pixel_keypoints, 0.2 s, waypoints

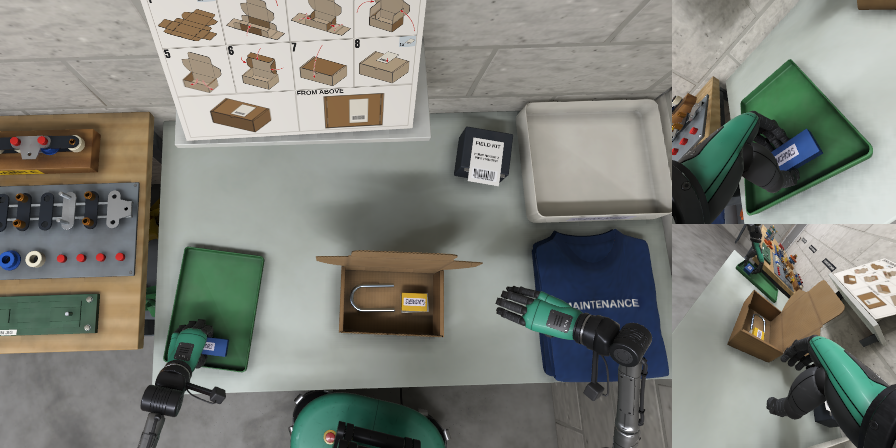R 385 190 1026, -16 0 99, -93 -34 -15, 60, tips 15 9 124, 21 84 125, 4 85 125, -13 85 122, -28 87 109. L -311 287 1157, 0 21 98, -12 97 -21, 39, tips 15 -16 124, 21 -70 125, 4 -70 125, -12 -70 122, -28 -74 109. Base. Camera 1211, 0 -20 -98

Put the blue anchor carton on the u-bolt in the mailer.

R712650500696642500662622500t500500500i500500500m500500500r500500500 L355680500368694501372660499t500500500i500499500m500505500r500504500l500505500 B500500500
